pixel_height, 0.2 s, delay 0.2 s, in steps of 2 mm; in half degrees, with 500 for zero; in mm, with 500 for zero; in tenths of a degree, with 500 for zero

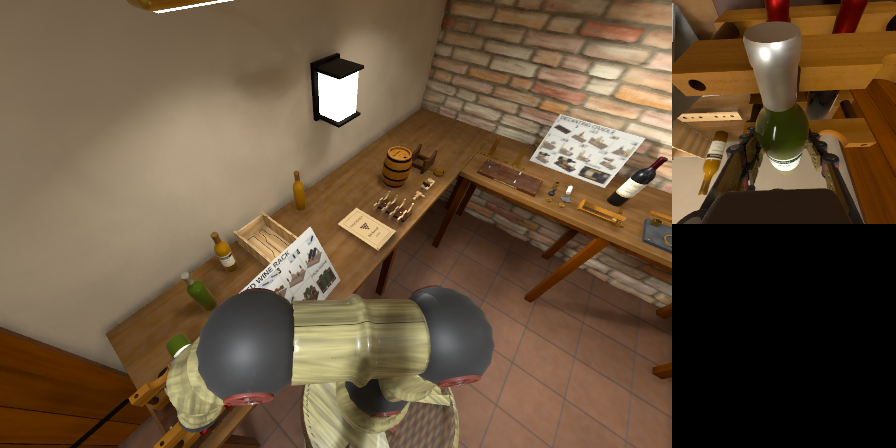R -419 868 190, -51 73 45, -65 1 -76, 57. Base. Camera 1862, 0 76 65, 100 0 0

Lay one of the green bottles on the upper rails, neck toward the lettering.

R194365494500500500491 B500500500
